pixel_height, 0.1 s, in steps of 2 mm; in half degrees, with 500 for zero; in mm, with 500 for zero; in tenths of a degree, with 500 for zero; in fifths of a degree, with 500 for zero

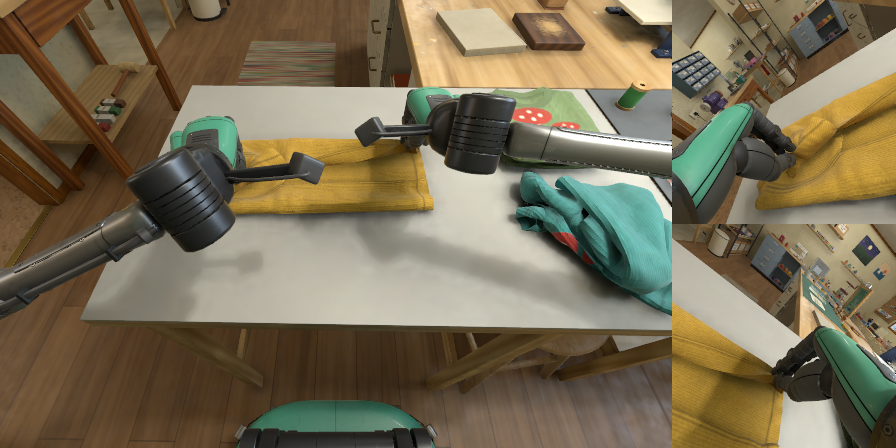R 122 347 402, 0 94 33, 0 -33 94, 0, tips 15 42 124, 22 52 126, 5 52 126, -13 47 122, -27 49 110. L -145 330 320, -9 92 37, 23 38 -89, 0, tips 15 -38 125, 22 -51 126, 5 -48 126, -13 -48 122, -28 -49 109. Base. Head 0 46. Camera 1240, 0 83 56, 100 0 0

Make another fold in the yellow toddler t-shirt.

R408144443502500501500t506542474i496475487m500486492r500500500l500500500 L239179447503494501500t506458475i496527486m500512493r500500500l500500500
